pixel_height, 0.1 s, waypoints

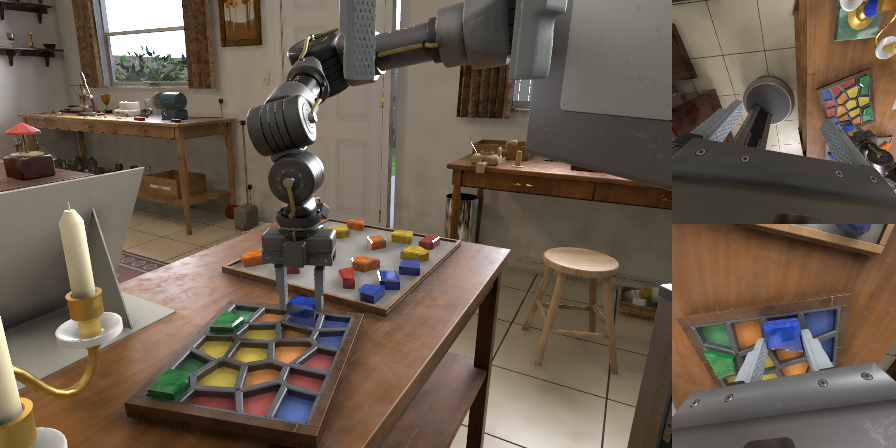R -58 347 704, 0 100 0, 99 0 -14, 48. L 54 -12 285, 0 100 0, -64 0 77, 110. Base. Camera 406, 0 29 96, 100 0 0

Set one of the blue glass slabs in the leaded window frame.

R300308045500500500490 L431057418500501500500 B500500500
